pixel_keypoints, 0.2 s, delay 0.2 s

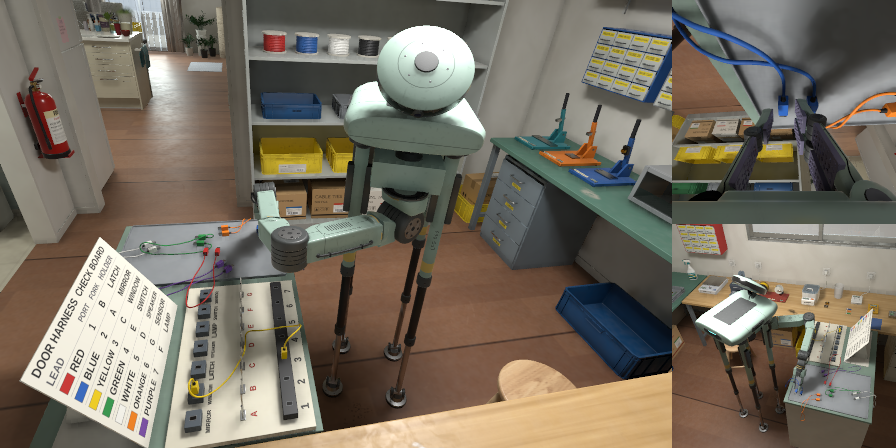R -263 0 1484, -12 42 90, -99 -1 -13, 27. Base. Camera 861, 7 -84 -54

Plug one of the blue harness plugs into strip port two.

R430484506438504505425504505 B500500500
